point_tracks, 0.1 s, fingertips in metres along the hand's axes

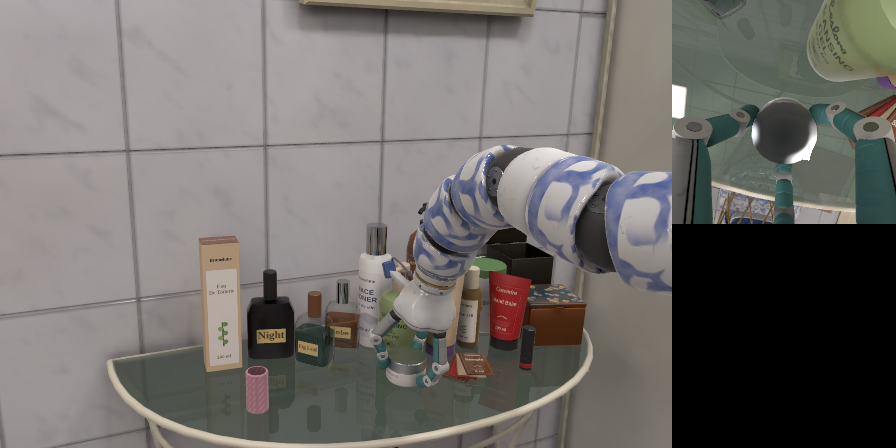R 109 212 931, -19 86 48, 98 13 15, 55, tips 0 -35 146, 31 18 146, -31 18 146. Camera 1238, 1 -97 -25
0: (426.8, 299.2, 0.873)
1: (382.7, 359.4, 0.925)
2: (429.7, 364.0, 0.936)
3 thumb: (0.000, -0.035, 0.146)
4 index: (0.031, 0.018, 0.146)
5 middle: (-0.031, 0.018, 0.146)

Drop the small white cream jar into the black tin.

0: (432.8, 280.0, 0.856)
1: (392.5, 343.0, 0.909)
2: (430.9, 346.9, 0.918)
3 thumb: (0.000, -0.022, 0.143)
4 index: (0.014, 0.008, 0.141)
5 middle: (-0.014, 0.009, 0.141)
